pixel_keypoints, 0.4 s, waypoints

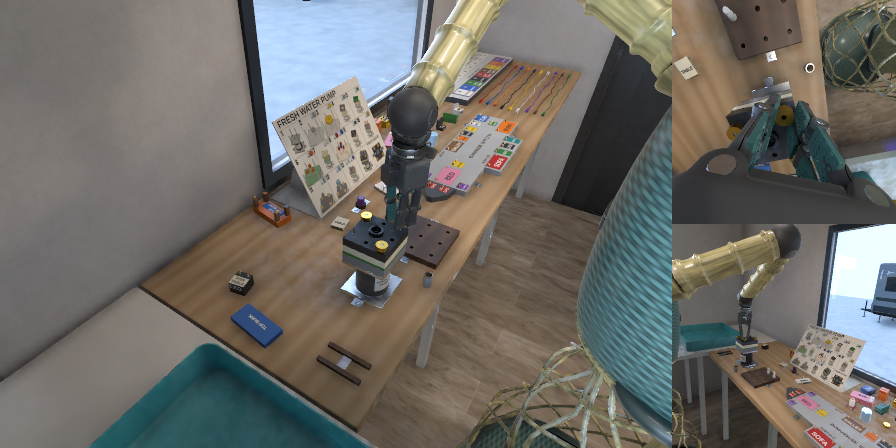R 138 -18 888, 1 78 63, 42 56 -71, 21. Base. Camera 744, 0 -78 -63

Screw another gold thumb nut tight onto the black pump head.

R569418505560484501567496509 B500500500
